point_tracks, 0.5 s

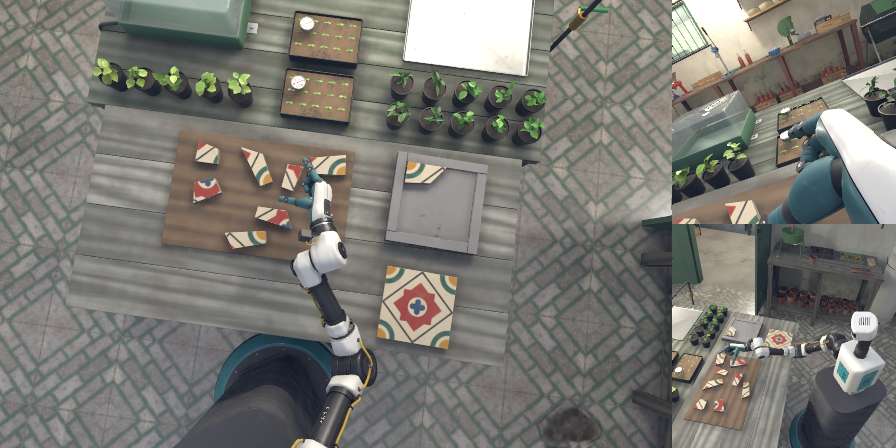R -107 -113 1091, -72 -49 49, 53 -85 -8, 72, tips 15 -12 123, 15 106 124, 6 44 75, -10 40 66, -21 39 60. Base. Camera 2042, 0 -10 -99
0: (326.5, 200.9, 1.032)
1: (284.2, 194.2, 1.095)
2: (302.7, 163.7, 1.087)
3: (0.015, -0.012, 0.123)
4: (0.015, 0.106, 0.124)
5: (0.006, 0.044, 0.075)
6: (-0.010, 0.040, 0.066)
7: (-0.021, 0.039, 0.060)
base: (0.000, 0.000, 0.000)

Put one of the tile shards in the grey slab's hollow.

0: (326.0, 201.6, 1.030)
1: (283.6, 194.8, 1.092)
2: (302.0, 164.3, 1.085)
4: (0.016, 0.106, 0.124)
5: (0.006, 0.043, 0.075)
6: (-0.010, 0.041, 0.066)
base: (0.028, -0.041, 0.077)
